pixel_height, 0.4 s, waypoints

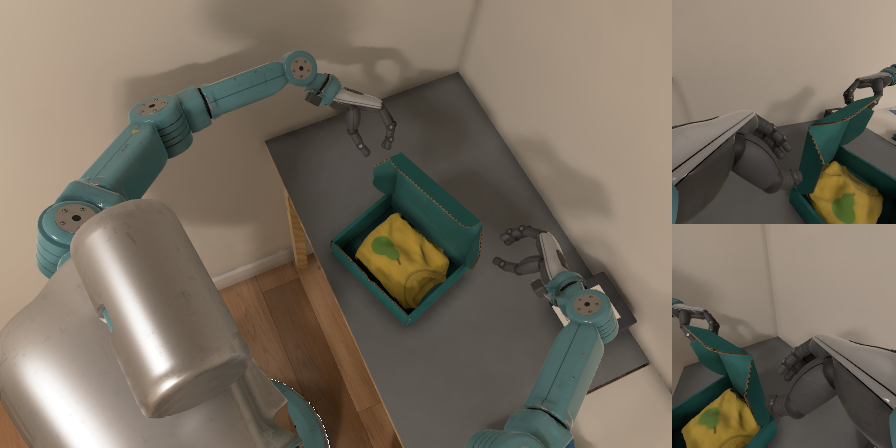R 313 1038 445, -64 68 35, 43 -5 90, 33, tips 15 23 124, 21 71 125, 4 71 125. L 81 1041 676, 29 71 -64, -93 4 -37, 29, tips 15 -25 124, 21 -69 125, 4 -68 126. Base. Camera 1254, 0 90 43, 100 0 0

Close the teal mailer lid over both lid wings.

R497245215500499500499t500501500i500500500 L382146215497501498501t500500500i500500500m500499499 B500500500
